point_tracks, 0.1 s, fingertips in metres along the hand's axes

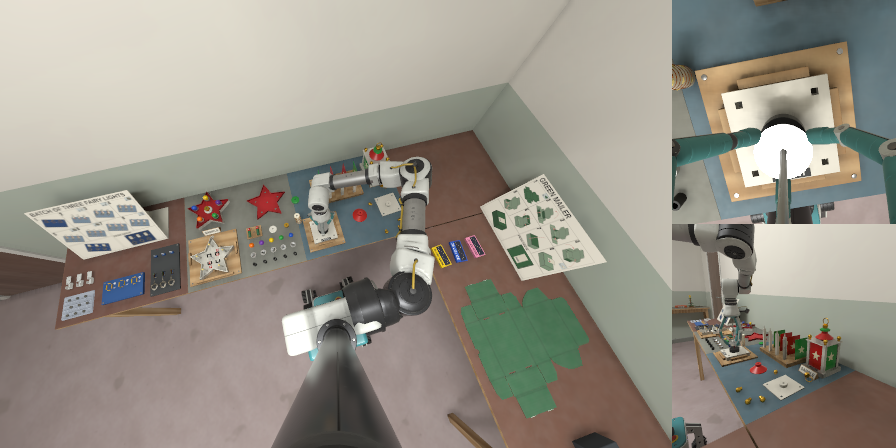R -66 12 1130, 0 36 93, 91 39 -16, 48, tips 0 -31 199, 25 15 199, -27 15 199. Base. Camera 1140, 0 -36 -93
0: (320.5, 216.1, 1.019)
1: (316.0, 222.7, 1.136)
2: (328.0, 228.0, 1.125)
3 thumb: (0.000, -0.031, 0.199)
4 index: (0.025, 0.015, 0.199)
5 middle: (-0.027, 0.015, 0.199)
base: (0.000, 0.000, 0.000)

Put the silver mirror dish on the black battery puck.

0: (320.4, 216.1, 1.018)
1: (317.2, 223.4, 1.134)
2: (326.7, 227.5, 1.126)
3 thumb: (0.000, -0.026, 0.198)
4 index: (0.020, 0.012, 0.197)
5 middle: (-0.022, 0.011, 0.198)
